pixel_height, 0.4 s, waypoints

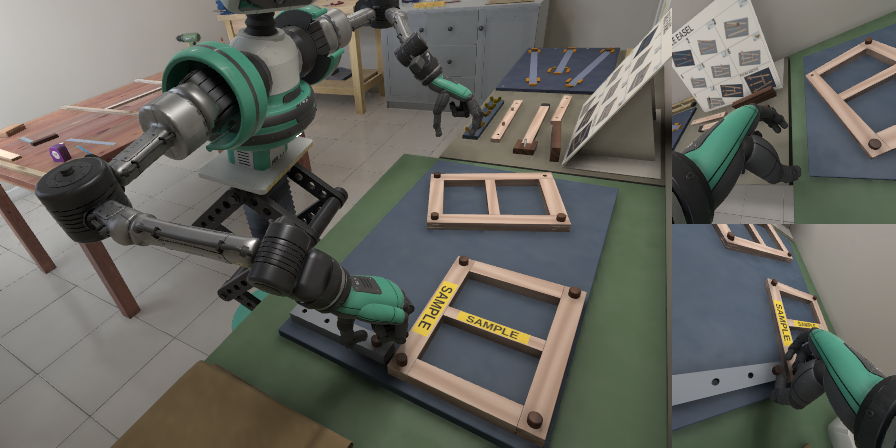R -4 468 390, 0 100 -1, 95 0 32, 15, tips 17 26 107, 17 68 108, 6 44 74, -10 40 66, -21 39 60. L 242 426 972, -3 98 -18, -98 1 21, 64, tips 15 -7 124, 24 -86 125, 7 -86 125, -10 -41 66, -21 -39 60. Base. Camera 519, -8 56 82, 99 13 0

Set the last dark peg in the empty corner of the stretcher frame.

R377344033500500500501t500500500i500500500m500500500r500500500l500500500 L455130092500500500499t501500500i500500500m500500500r500500500l500500499 B500500500
